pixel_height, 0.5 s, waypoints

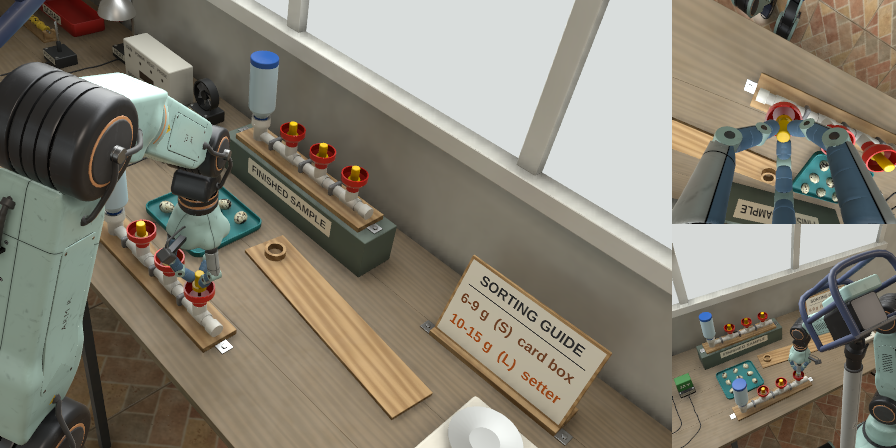R -127 809 800, 0 100 0, -62 0 79, 12, tips 0 -15 146, 11 6 146, -12 7 146. Base. Camera 927, 8 64 76, 99 -12 0

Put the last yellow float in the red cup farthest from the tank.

R198281100500500500488t500507497i490495495m509495495 B500500500
